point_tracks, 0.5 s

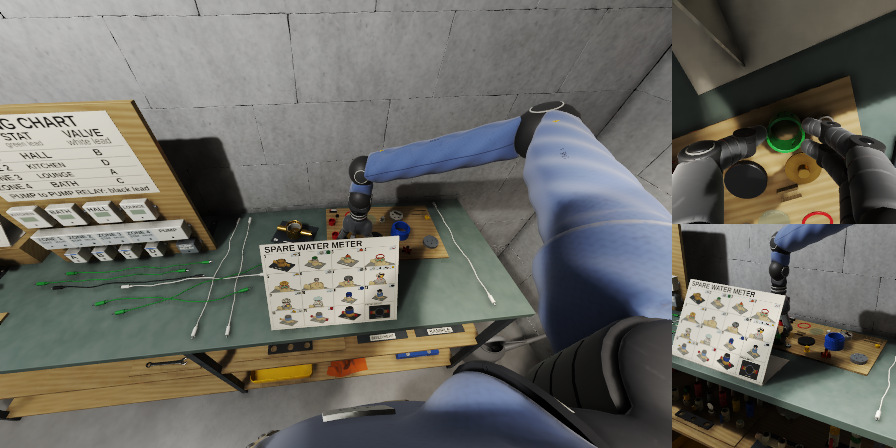R 79 94 979, 0 69 73, -94 -25 24, 44, tips 0 -33 176, 15 32 178, -15 34 178. Base. Head -16 46. Camera 822, 0 -69 -72
0: (356.5, 226.2, 0.892)
1: (362.1, 248.5, 0.972)
2: (347.0, 244.1, 0.987)
3: (0.000, -0.033, 0.176)
4: (0.015, 0.032, 0.178)
5: (-0.015, 0.034, 0.178)
base: (0.000, 0.000, 0.000)
head: (-0.279, 0.803)

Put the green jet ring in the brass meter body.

0: (357.1, 221.1, 0.872)
1: (361.0, 243.8, 0.953)
2: (349.1, 240.4, 0.965)
3: (0.000, -0.026, 0.174)
4: (0.015, 0.027, 0.177)
5: (-0.015, 0.026, 0.176)
head: (-0.277, 0.803)
